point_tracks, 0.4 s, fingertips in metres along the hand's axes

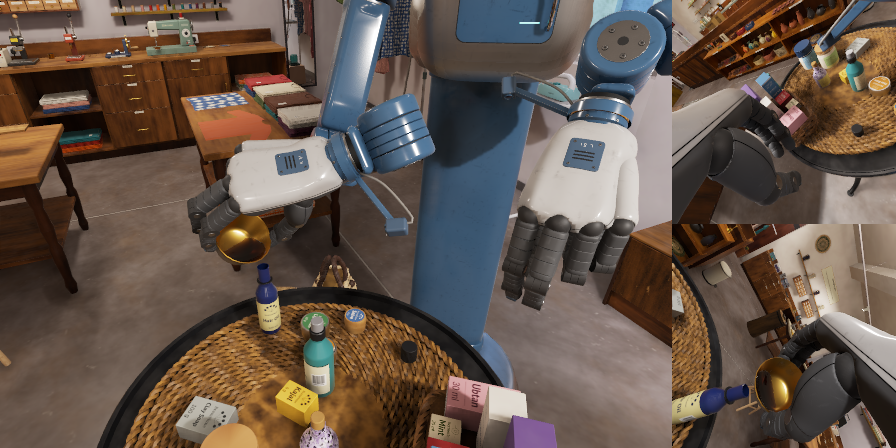R -144 19 634, -49 50 71, -85 -8 -53, 72, tips 21 16 177, 34 109 178, 9 110 178, -14 61 79, -31 59 72. L 247 69 534, 2 86 51, 53 -44 72, 32, tips 21 -40 177, 34 -93 178, 9 -93 177, -14 -57 94, -30 -55 84. Camera 1536, -2 -86 -51
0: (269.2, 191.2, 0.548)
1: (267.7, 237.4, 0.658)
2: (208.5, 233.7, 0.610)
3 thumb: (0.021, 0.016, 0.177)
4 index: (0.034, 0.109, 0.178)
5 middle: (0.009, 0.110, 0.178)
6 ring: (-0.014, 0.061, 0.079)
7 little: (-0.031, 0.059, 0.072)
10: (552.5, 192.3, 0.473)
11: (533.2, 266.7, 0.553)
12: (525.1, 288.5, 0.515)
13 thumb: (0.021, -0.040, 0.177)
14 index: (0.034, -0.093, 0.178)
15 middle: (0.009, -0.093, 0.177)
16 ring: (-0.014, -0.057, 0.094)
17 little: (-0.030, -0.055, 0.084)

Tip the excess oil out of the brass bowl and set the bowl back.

0: (271.6, 192.8, 0.548)
1: (263.9, 237.8, 0.654)
2: (214.5, 233.7, 0.613)
3 thumb: (0.021, 0.031, 0.176)
4 index: (0.033, 0.100, 0.177)
5 middle: (0.009, 0.103, 0.177)
7 little: (-0.030, 0.059, 0.073)
10: (552.2, 192.3, 0.473)
11: (533.0, 266.6, 0.553)
12: (524.8, 288.5, 0.516)
16 ring: (-0.014, -0.057, 0.093)
